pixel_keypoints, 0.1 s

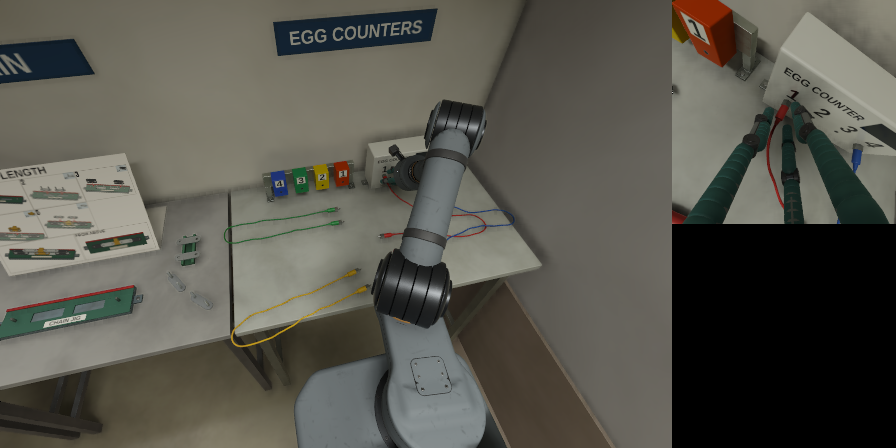R 184 -157 1067, -24 -6 97, 11 -99 -3, 32. Base. Camera 809, 0 -63 -78

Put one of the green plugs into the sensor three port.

R567422463551441468554419470 B500500500
